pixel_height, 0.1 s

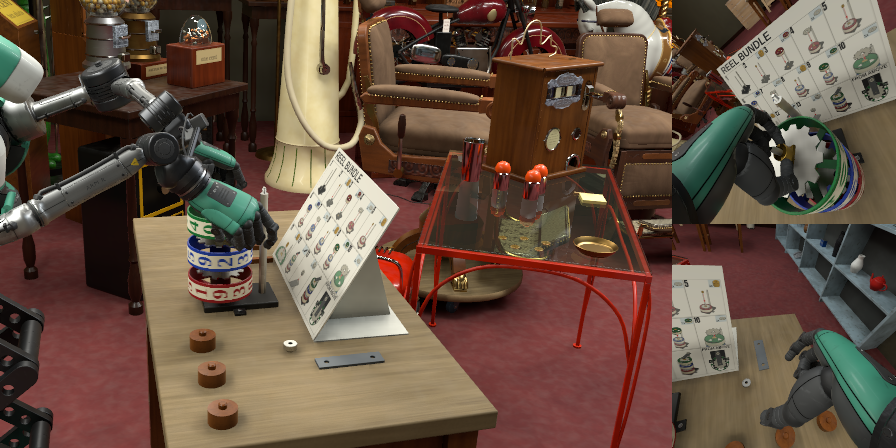R -123 489 1207, 13 89 44, 95 1 -30, 51, tips 15 -1 124, 15 85 119, 7 44 74, -10 40 66, -21 39 60. L -201 521 1477, 4 100 3, -85 5 -53, 9, tips 17 -29 107, 18 -62 109, 6 -45 63, -10 -43 56, -22 -42 50. Base. Camera 736, 2 35 94, 100 -5 0

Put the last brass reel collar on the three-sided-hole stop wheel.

R268263211500519499488t500511492i500496493m500500500r500500500l500500500 L221202216500500500504t500503500i499497500m500500500r500501500l501500500
